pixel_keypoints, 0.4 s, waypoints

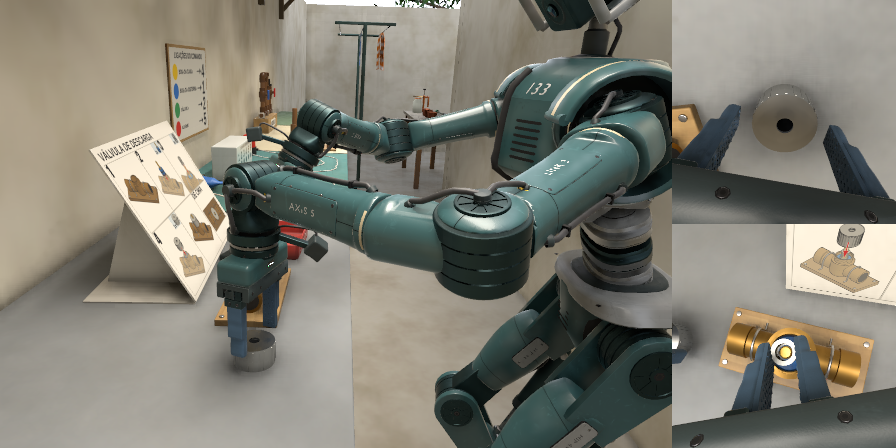R -135 3 854, -51 86 4, -43 -29 86, 20. L -112 150 690, -4 95 30, -35 27 -90, 76. Base. Camera 1203, 3 -95 -31

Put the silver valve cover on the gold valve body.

R457436510423527520420521500 L418565511401708511435659510 B500500500
